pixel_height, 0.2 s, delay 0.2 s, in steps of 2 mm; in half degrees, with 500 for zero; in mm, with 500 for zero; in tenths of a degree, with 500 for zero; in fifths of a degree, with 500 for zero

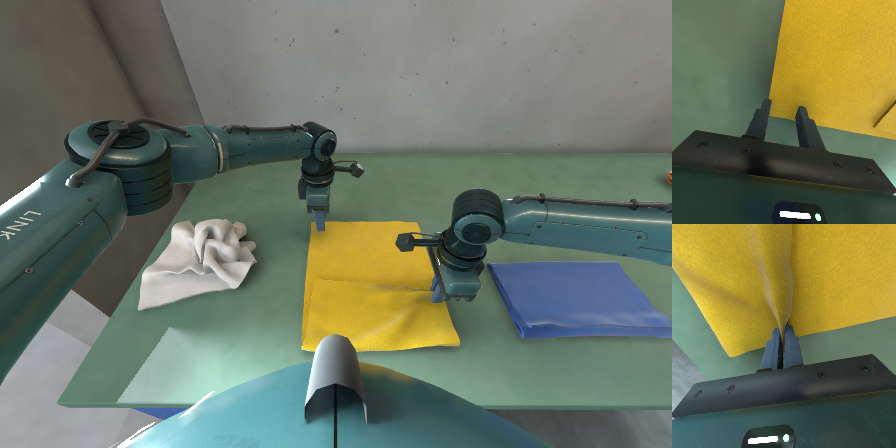R 196 459 264, 1 100 0, 1 0 100, 5. L -37 451 464, 0 100 0, 0 0 -100, 35. Base. Head 0 45. Camera 1286, 0 71 71, 100 0 0

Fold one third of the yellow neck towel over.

R436291416500500500495 L320219417 E500500
